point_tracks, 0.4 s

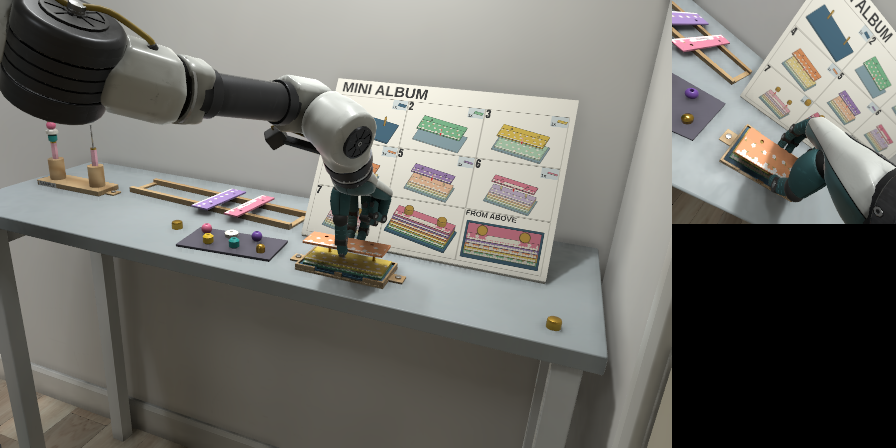R 21 27 867, -5 93 36, 37 -32 87, 40, tips 15 19 124, 24 74 125, 6 74 125, -10 43 55, -22 42 51. Base. Camera 390, 4 -93 -36
0: (353.5, 165.0, 0.824)
1: (341.5, 247.1, 0.841)
2: (355.3, 233.6, 0.894)
3: (0.015, 0.019, 0.124)
4: (0.024, 0.074, 0.125)
5: (0.006, 0.074, 0.125)
6: (-0.010, 0.043, 0.055)
7: (-0.022, 0.042, 0.051)
base: (0.000, 0.000, 0.000)

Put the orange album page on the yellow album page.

0: (357.6, 166.8, 0.841)
1: (346.3, 245.3, 0.865)
2: (356.3, 235.3, 0.905)
3: (0.016, 0.033, 0.122)
4: (0.023, 0.067, 0.124)
5: (0.006, 0.067, 0.123)
6: (-0.010, 0.044, 0.055)
7: (-0.021, 0.041, 0.051)
